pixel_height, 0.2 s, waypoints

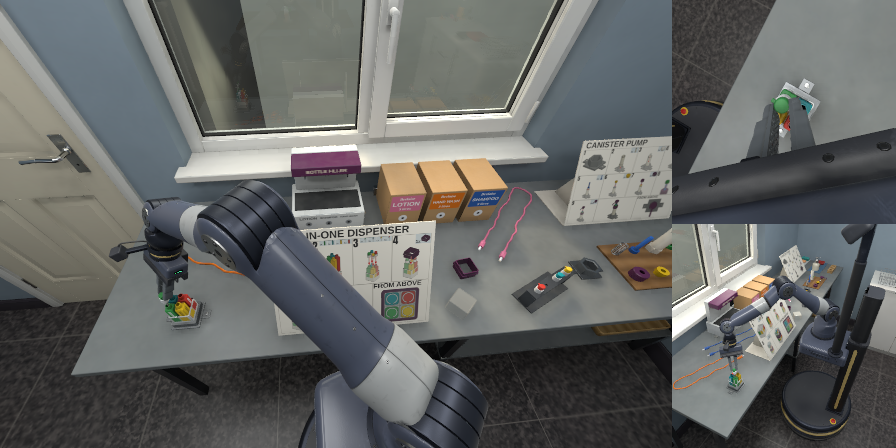R -421 625 324, -29 90 -33, -77 -1 64, 14. Base. Head -6 49. Camera 774, 0 75 66, 100 0 0

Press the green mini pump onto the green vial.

R165292146500500500486 B500500500 E500500
